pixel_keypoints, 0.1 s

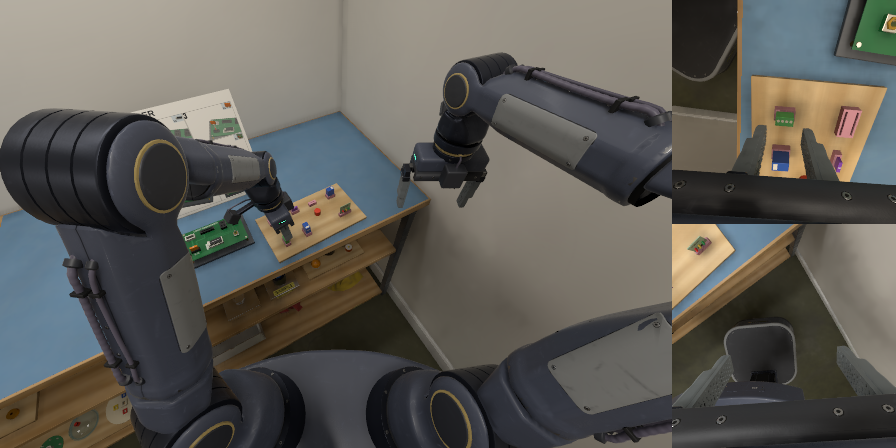R 188 -47 534, 0 60 80, 100 0 0, 110. L -137 15 714, 10 54 83, -53 -68 51, 36. Camera 651, 0 -60 -80

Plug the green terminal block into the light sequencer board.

R614389500 L434467502
